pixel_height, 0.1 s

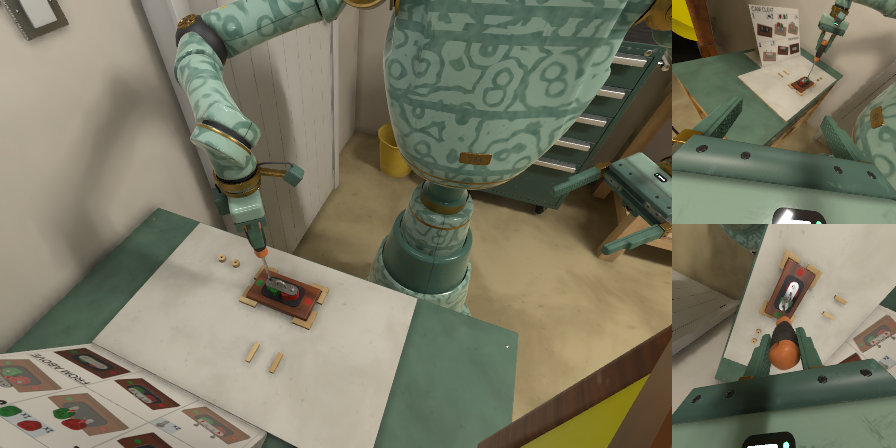R -150 480 402, 0 100 2, 31 1 -95, 33. L 388 403 368, -90 39 -20, -24 -5 97, 110. Base. Camera 709, -1 75 66, 100 1 0

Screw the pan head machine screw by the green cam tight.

R255231232500462500490 L584216306 B500500500
